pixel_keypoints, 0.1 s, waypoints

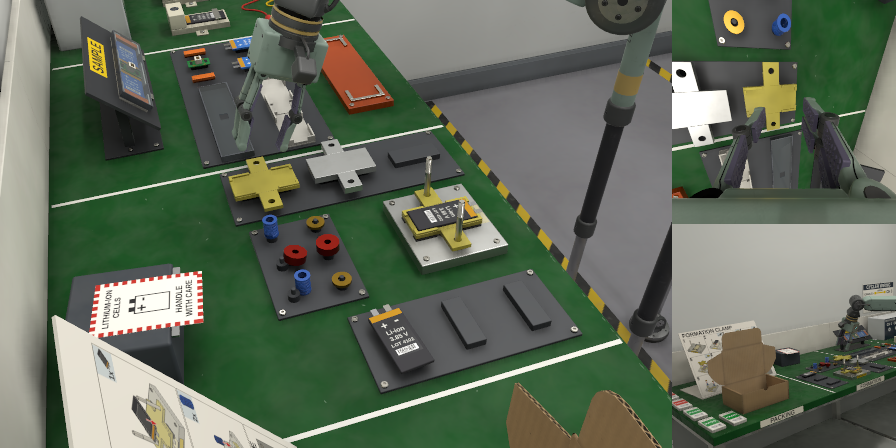R -98 -121 912, -31 81 51, -90 -7 -43, 47. Base. Camera 589, -3 -76 -65

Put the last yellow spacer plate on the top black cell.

R454275524452398522407389522 B500500500
